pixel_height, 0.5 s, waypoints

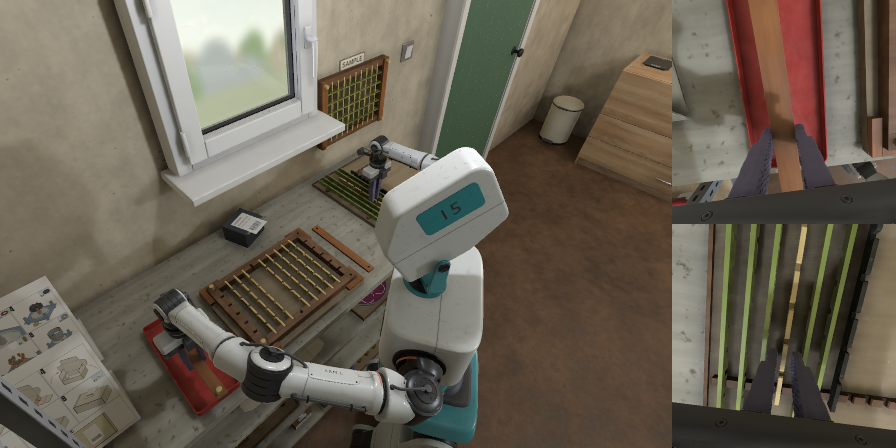R 189 1105 1319, 0 100 0, 71 0 71, 18. L -359 1036 527, 0 100 0, 71 0 71, 29. Base. Camera 1147, 2 69 72, 100 -2 0

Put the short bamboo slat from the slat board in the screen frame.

R372198028500500500482 L195359111500500500471 B500500500
